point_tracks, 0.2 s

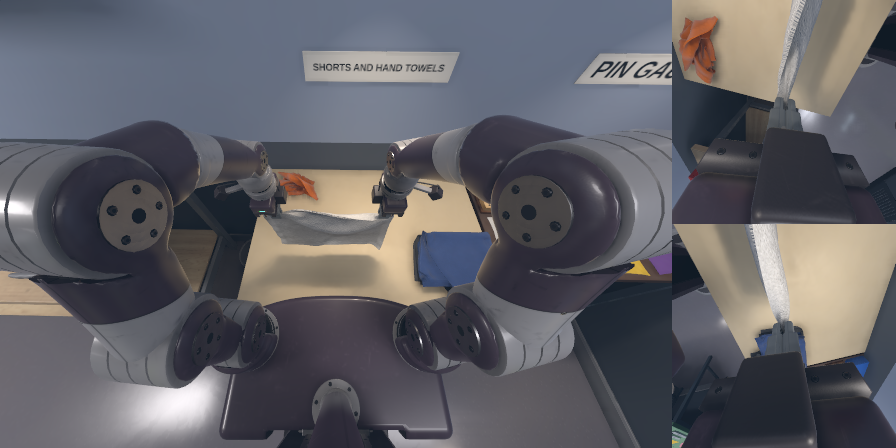R 132 -31 614, 0 40 92, 0 -92 40, 4. L -165 -30 616, 0 40 92, 0 92 -40, 4. Base. Head 0 58. Camera 1623, 0 -53 -85
0: (393.7, 188.1, 0.504)
1: (383.4, 215.8, 0.609)
2: (382.6, 208.0, 0.619)
10: (261.9, 188.5, 0.506)
11: (274.6, 215.9, 0.611)
12: (275.6, 208.1, 0.621)
base: (0.000, 0.000, 0.000)
head: (-0.001, 1.011)

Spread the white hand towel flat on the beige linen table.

0: (395.2, 200.2, 0.500)
1: (385.0, 227.2, 0.603)
2: (384.2, 220.6, 0.612)
10: (260.4, 200.2, 0.501)
11: (273.0, 227.0, 0.604)
12: (273.9, 220.4, 0.613)
